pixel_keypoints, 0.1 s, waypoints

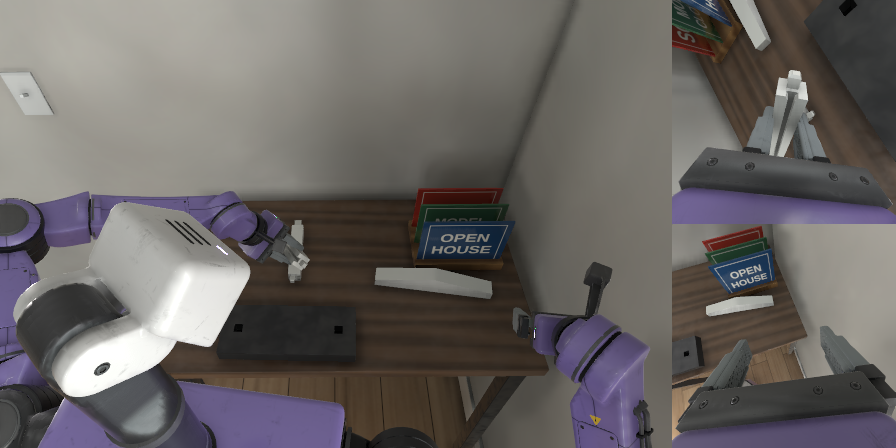R 337 151 699, 22 2 98, 97 7 -22, 94. L -100 63 1017, 52 38 77, -62 79 3, 29. Base. Camera 939, -1 -66 -75

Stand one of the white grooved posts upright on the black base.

R738670500 L421518481459553472464541475 B501500500
